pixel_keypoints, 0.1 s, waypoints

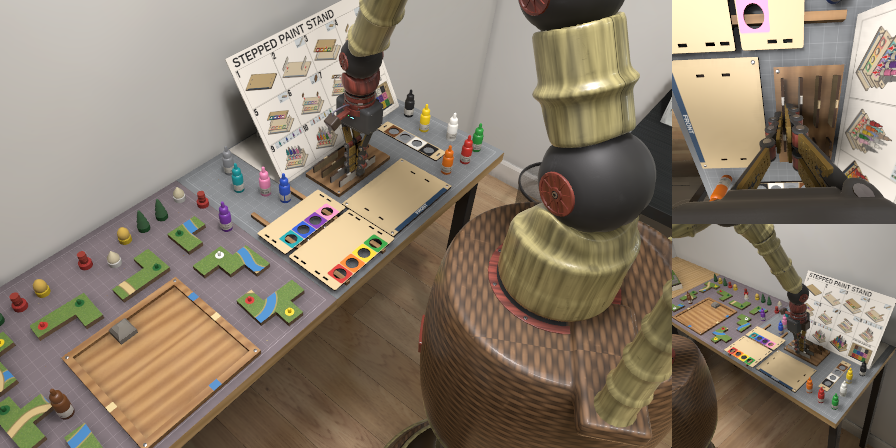R 49 -129 1357, 0 70 72, -74 -48 47, 3. Base. Camera 1722, 0 -69 -72

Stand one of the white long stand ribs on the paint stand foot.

R538338489538405492532402487 B500500500
